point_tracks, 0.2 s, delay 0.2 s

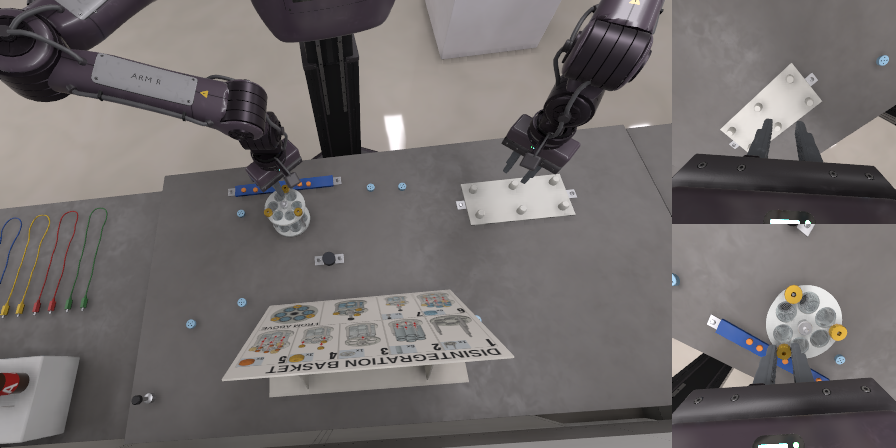R -123 -88 803, 8 39 92, -74 64 -21, 19. L 381 -109 703, 9 39 92, -74 -59 32, 30. Base. Camera 790, -9 -39 -92
0: (270.5, 157.5, 0.693)
1: (289.7, 181.2, 0.807)
2: (277.3, 191.2, 0.799)
10: (544.8, 134.4, 0.593)
11: (506.2, 164.4, 0.711)
12: (527.9, 177.3, 0.695)
base: (0.000, 0.000, 0.000)

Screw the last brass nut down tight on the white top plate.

0: (270.2, 157.8, 0.693)
1: (289.9, 187.3, 0.801)
2: (276.6, 185.2, 0.806)
